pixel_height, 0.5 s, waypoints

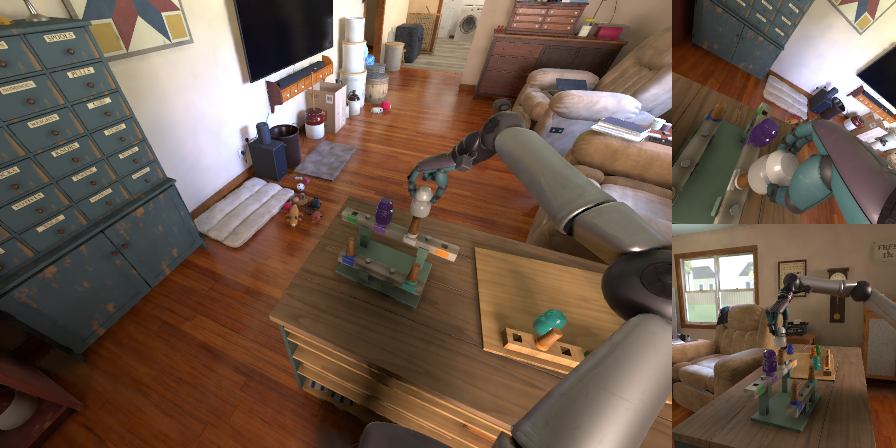R 241 438 576, 0 100 0, -76 0 65, 41, tips 15 20 124, 23 75 125, 6 75 125, -10 43 56, -22 42 51. Base. Camera 735, 0 69 72, 100 0 0

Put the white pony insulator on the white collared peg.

R421197287501497501485t503531491i499485497m500484495r500500500l501499501 B500500500
